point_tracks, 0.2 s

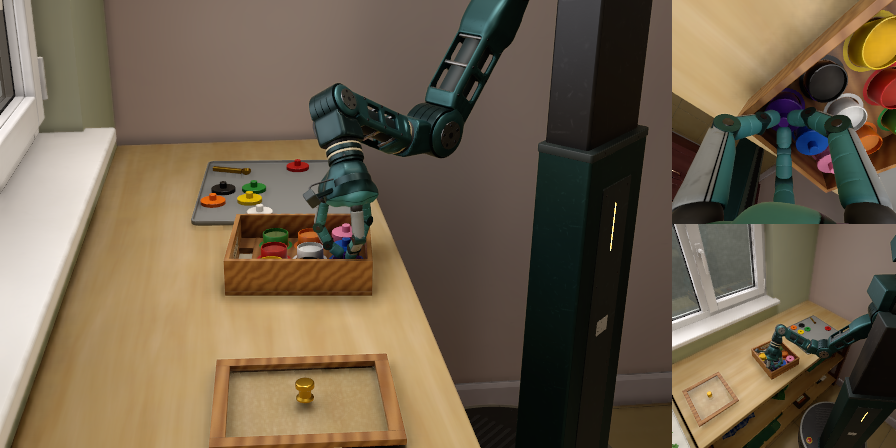R 19 45 1614, 0 93 37, -34 -35 87, 11, tips 0 -14 150, 12 7 149, -12 7 149. Base. Camera 710, 0 -93 -37
0: (347.0, 182.9, 1.569)
1: (349.8, 253.5, 1.600)
2: (343.3, 246.5, 1.627)
3: (0.000, -0.014, 0.150)
4: (0.012, 0.007, 0.149)
5: (-0.012, 0.007, 0.149)
base: (0.000, 0.000, 0.000)

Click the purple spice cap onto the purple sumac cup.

0: (346.4, 175.7, 1.565)
1: (350.8, 248.4, 1.589)
2: (341.1, 237.9, 1.631)
3: (0.000, -0.023, 0.153)
4: (0.020, 0.012, 0.154)
5: (-0.020, 0.011, 0.154)
